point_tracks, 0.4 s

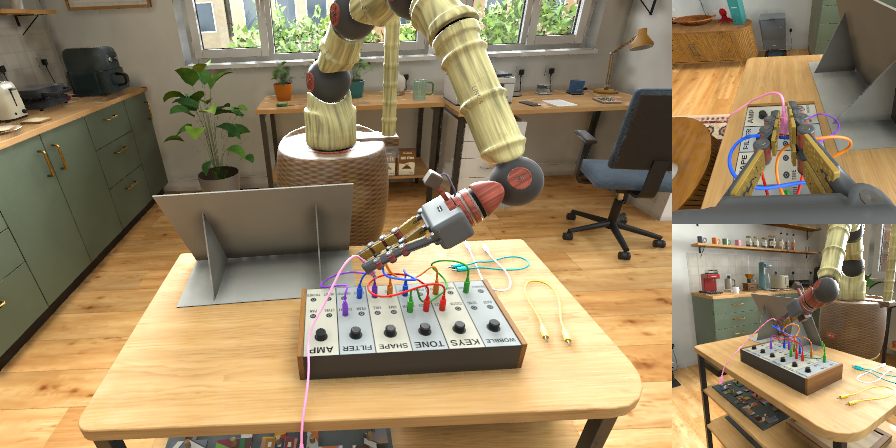R 66 68 695, -83 50 24, -3 -47 88, 10. Base. Camera 576, -4 -88 -48
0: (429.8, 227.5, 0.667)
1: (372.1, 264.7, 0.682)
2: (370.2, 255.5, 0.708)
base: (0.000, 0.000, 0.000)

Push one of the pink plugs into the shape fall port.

0: (384.1, 191.6, 0.636)
1: (334.0, 240.3, 0.663)
2: (333.6, 232.6, 0.686)
